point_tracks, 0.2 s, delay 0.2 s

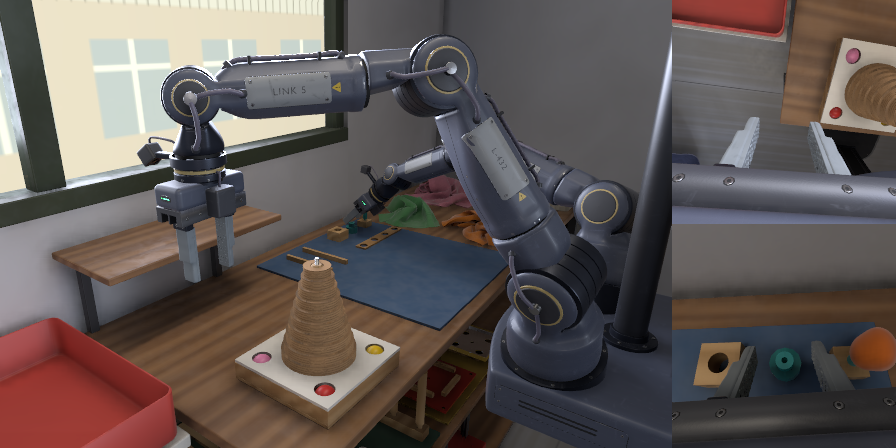R 54 -23 1648, -59 53 62, 56 -28 78, 56. L -171 55 690, 1 94 33, 56 -28 78, 50. Base. Camera 591, 0 -94 -34
0: (375.2, 195.2, 1.574)
1: (345.3, 219.1, 1.618)
2: (357.8, 212.8, 1.677)
10: (199.6, 177.1, 0.650)
11: (227.4, 254.7, 0.717)
12: (188.4, 272.4, 0.663)
base: (0.000, 0.000, 0.000)

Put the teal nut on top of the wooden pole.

0: (374.9, 204.5, 1.585)
1: (345.2, 228.0, 1.629)
2: (357.6, 221.4, 1.688)
10: (199.6, 177.2, 0.650)
11: (227.3, 254.8, 0.717)
12: (188.3, 272.5, 0.663)
